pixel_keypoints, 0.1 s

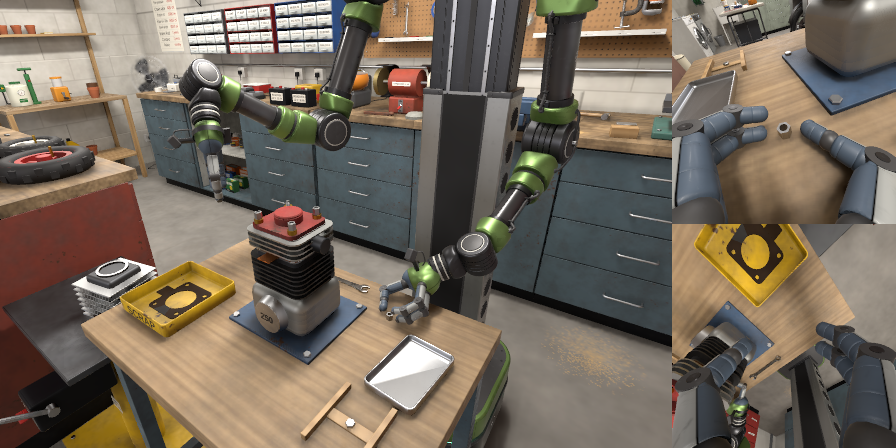R -270 -82 887, 4 90 44, -28 -41 87, 70, tips 0 -45 145, 12 43 147, -12 43 146. L 109 190 819, -72 59 -37, -52 -10 85, 32, tips 0 25 129, 12 -24 131, -12 -24 131. Base. Camera 549, -4 -90 -44

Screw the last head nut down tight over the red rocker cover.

R373367500383456496382435503t500500500i500500500m500500500 L589563493547613489560622495i500500500m500499500 B500500500
